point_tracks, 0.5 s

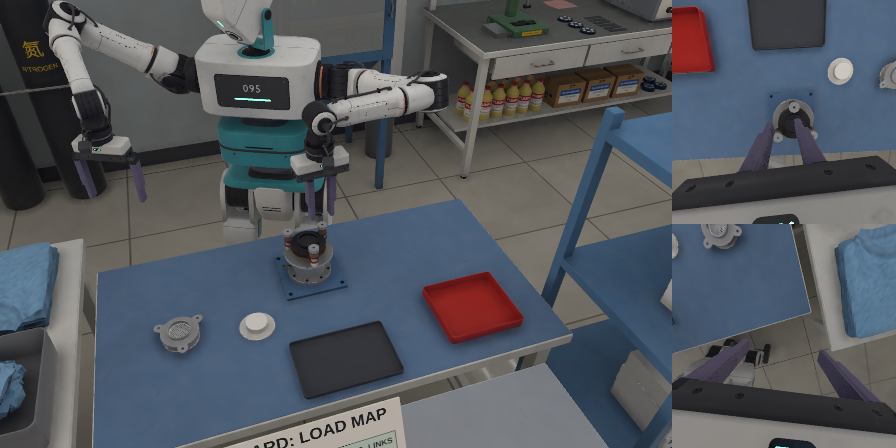R -576 -78 1423, 0 77 63, -99 -8 10, 128. L -36 -30 1339, 0 77 64, -92 25 -30, 39. Base. Camera 1068, 0 -77 -63
0: (104.0, 154.5, 1.347)
1: (143.3, 195.4, 1.416)
2: (89.8, 191.3, 1.430)
10: (319.2, 170.5, 1.263)
11: (309.2, 213.8, 1.330)
12: (331.2, 208.0, 1.348)
base: (0.000, 0.000, 0.000)

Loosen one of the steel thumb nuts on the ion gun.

10: (287.7, 176.6, 1.315)
11: (281.8, 210.8, 1.405)
12: (299.2, 219.3, 1.378)
